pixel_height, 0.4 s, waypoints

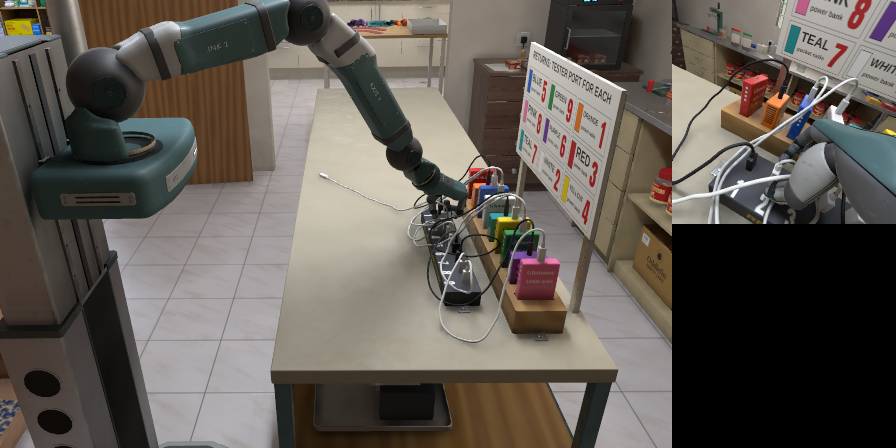R 252 582 1191, 1 93 37, 100 0 -2, 18, tips 15 24 124, 15 70 125, 7 43 70. Base. Camera 639, -1 45 89, 100 1 0

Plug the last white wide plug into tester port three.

R446204082501501499501t500499500i500501500m499501507 B500500500
